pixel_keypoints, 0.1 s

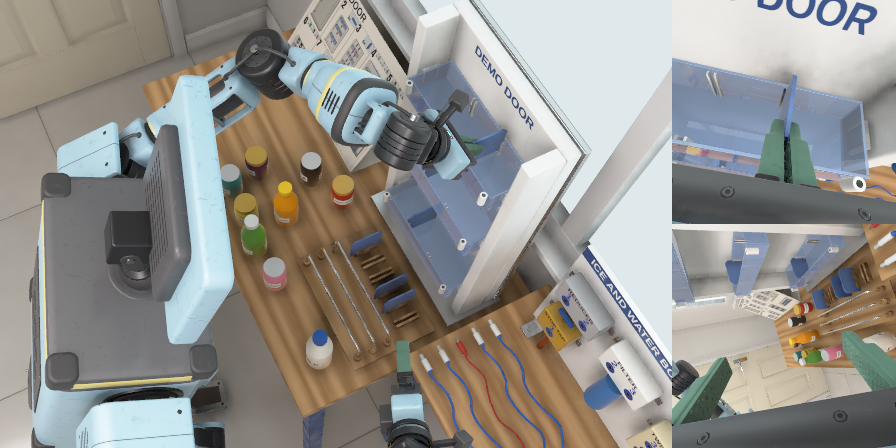R 117 251 1316, 2 -60 80, 12 80 60, 110. L 237 -132 1338, 66 -3 75, 46 81 -36, 3. Base. Camera 1712, 4 -43 -90

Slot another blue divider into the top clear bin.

R572806500 L596385509637396509631384508 B500500500
